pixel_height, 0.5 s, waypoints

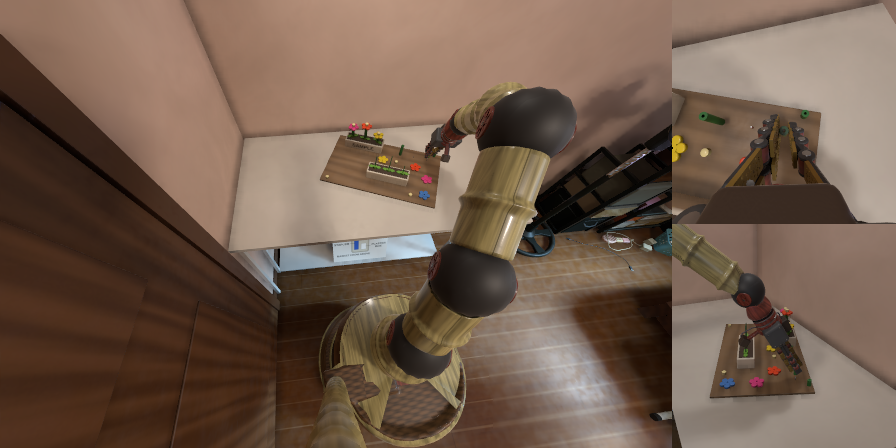R 404 671 750, 4 87 49, 100 0 -10, 12. Camera 730, 0 86 51, 100 0 0

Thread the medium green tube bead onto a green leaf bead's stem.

R422138143500495500488
